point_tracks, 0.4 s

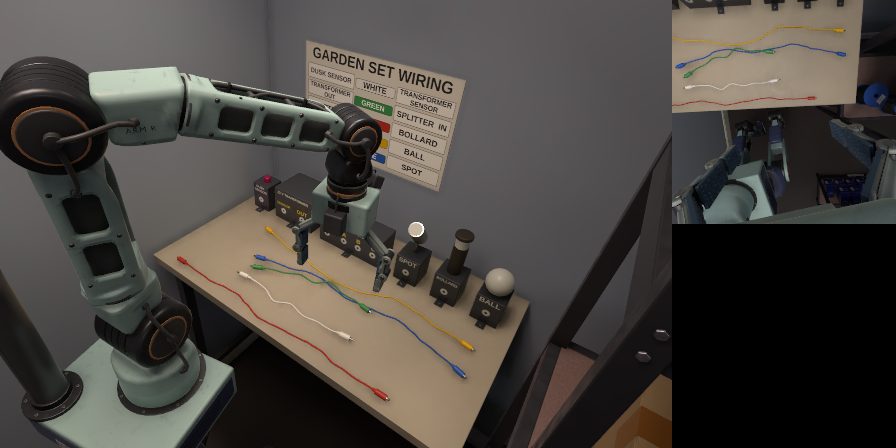R 6 92 753, -6 80 60, 91 29 -29, 138. Base. Camera 857, 6 -79 -60
0: (342.8, 220.9, 0.681)
1: (300.0, 259.5, 0.776)
2: (378.7, 287.4, 0.730)
base: (0.000, 0.000, 0.000)

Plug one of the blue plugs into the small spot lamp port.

0: (341.8, 220.9, 0.679)
1: (299.1, 259.6, 0.775)
2: (377.9, 287.5, 0.729)
base: (0.012, -0.003, 0.000)
